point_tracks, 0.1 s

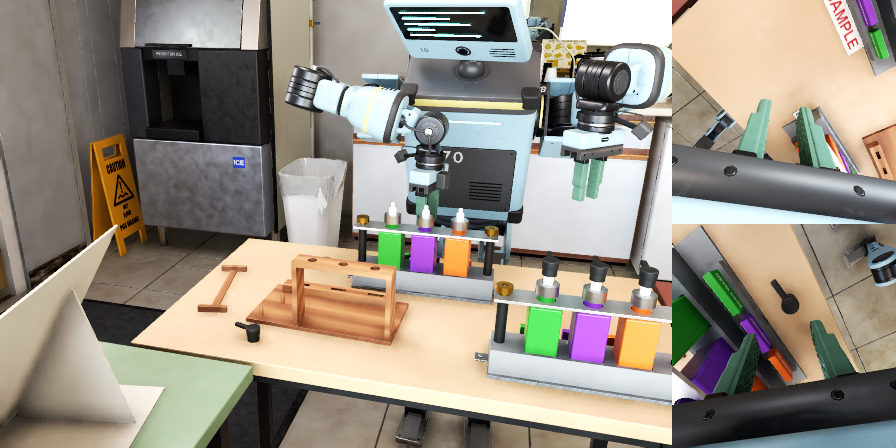R 211 -15 1372, 0 94 34, 54 -28 79, 52. L 472 -59 1118, 0 94 34, -89 16 -43, 27. Base. Camera 576, 0 -94 -34
0: (428.7, 166.3, 1.331)
1: (419.2, 220.9, 1.343)
2: (432.2, 212.4, 1.400)
10: (594.0, 128.8, 1.077)
11: (575.6, 193.5, 1.107)
12: (593.0, 190.2, 1.128)
base: (0.000, 0.000, 0.000)

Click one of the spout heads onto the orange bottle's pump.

0: (429.3, 179.0, 1.347)
1: (423.4, 233.4, 1.356)
2: (429.6, 223.4, 1.419)
10: (594.1, 128.8, 1.077)
11: (575.7, 193.5, 1.107)
12: (593.0, 190.2, 1.128)
